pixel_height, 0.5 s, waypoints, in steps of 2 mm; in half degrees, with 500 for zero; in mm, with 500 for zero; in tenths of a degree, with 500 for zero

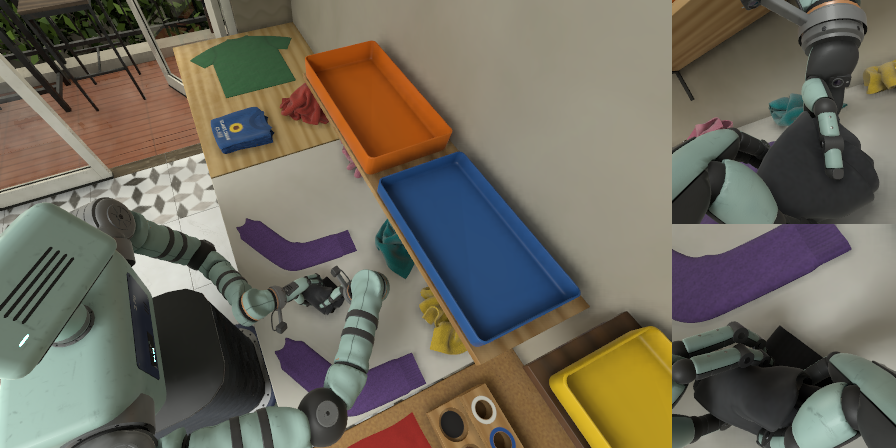R -24 881 256, -77 55 -33, 30 76 58, 14, tips 13 26 105, 17 53 105, 4 53 105. L -50 889 284, 52 85 1, -53 33 -78, 44, tips 13 -13 105, 18 -68 106, 4 -71 105. Base. Camera 1696, 1 86 51, 100 -1 0

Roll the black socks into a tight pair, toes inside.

R323302407500500500497t500502500i500498499m500500500 L314294403500500500490t500498499i500503500m500505500 B500500500
